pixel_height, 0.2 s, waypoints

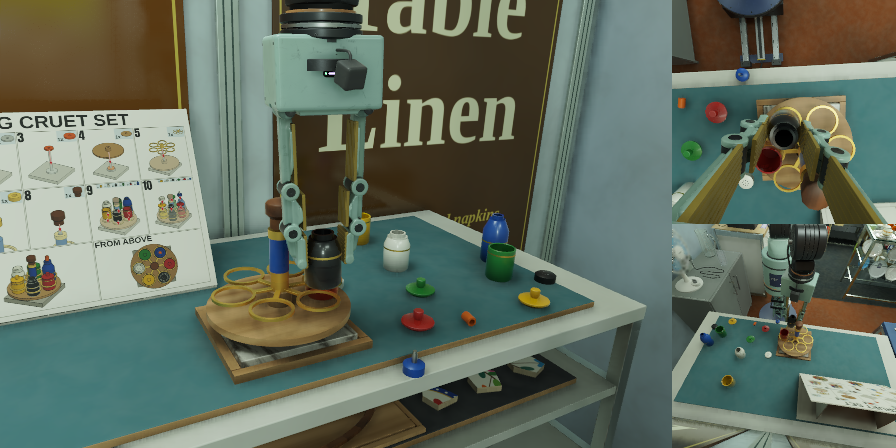R -9 226 604, 3 100 -2, -96 2 -29, 44. Camera 381, 1 32 95, 100 -3 0

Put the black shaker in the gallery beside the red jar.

R319250143502499503496
